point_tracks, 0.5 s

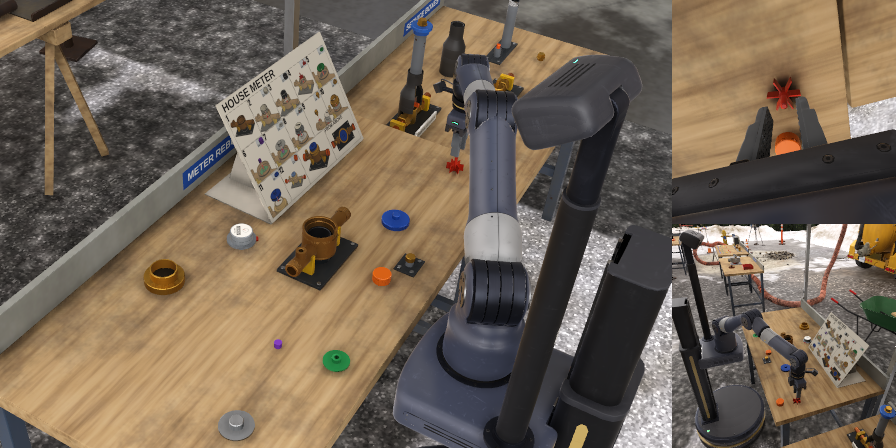R 303 -188 2192, -5 76 65, 49 -55 68, 28. Base. Camera 1314, 6 -76 -64
0: (464.4, 106.1, 2.113)
1: (453.4, 151.7, 2.175)
2: (461.0, 142.3, 2.208)
base: (0.000, 0.000, 0.000)

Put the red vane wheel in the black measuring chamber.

0: (463.0, 115.5, 2.130)
1: (452.2, 160.4, 2.192)
2: (459.7, 150.9, 2.224)
